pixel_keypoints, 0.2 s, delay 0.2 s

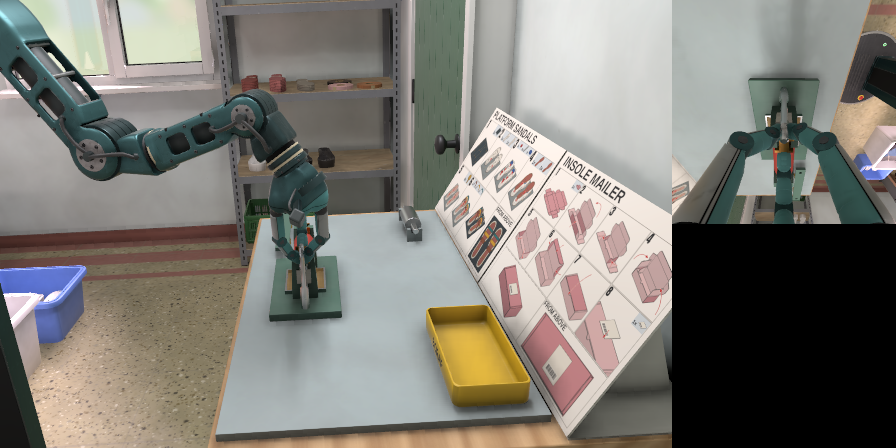R -56 48 964, 3 85 52, -89 -21 40, 14, tips 0 -6 153, 6 3 153, -29 16 151. Base. Camera 1413, -4 -93 -37

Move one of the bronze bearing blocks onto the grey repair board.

R461414483473516485459510483t500516491i480488486m516491494 B500500500
